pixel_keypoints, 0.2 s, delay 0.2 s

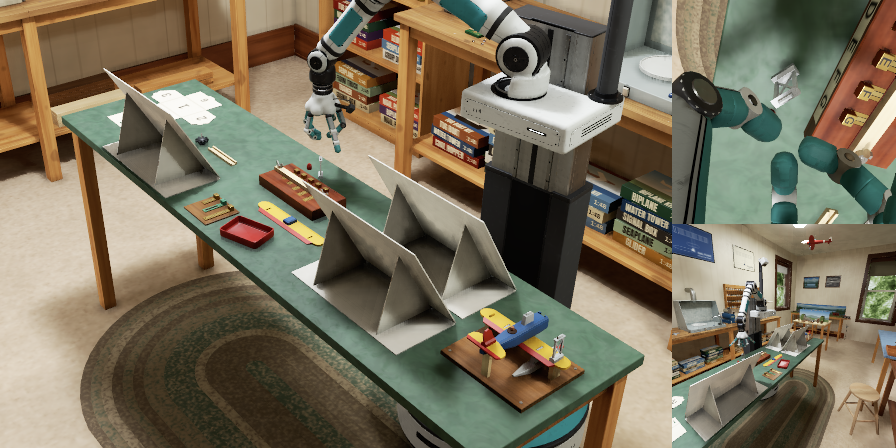R -38 -261 2790, 1 85 52, -100 4 -5, 18, tips 0 -17 133, 112 -37 129, 10 14 133, -10 14 132, -111 -36 131. Base. Camera 1395, 0 -85 -53

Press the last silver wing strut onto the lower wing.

R483322507490375507477376507t500500499i500501501m500500500r500500500l497499497 B500500500
